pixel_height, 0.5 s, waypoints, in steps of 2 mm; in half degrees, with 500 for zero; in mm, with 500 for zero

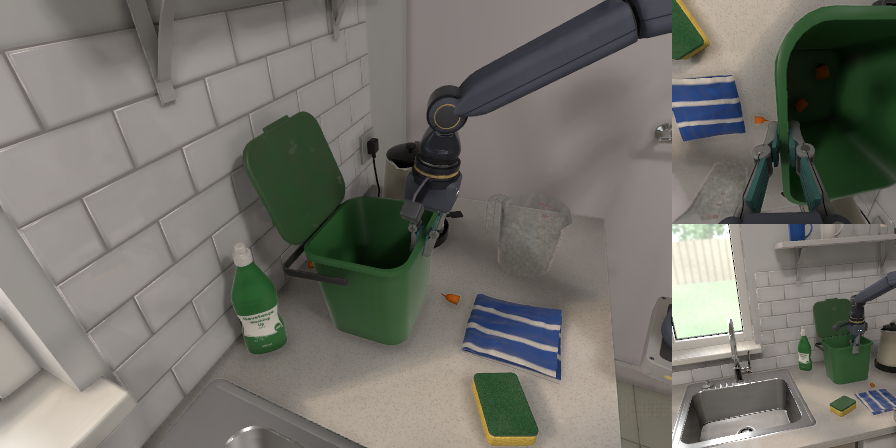R 107 387 516, -11 99 6, -88 -12 46, 9. Camera 1477, -5 54 84, 100 10 0

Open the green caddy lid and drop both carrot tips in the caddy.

R439268545501502501491
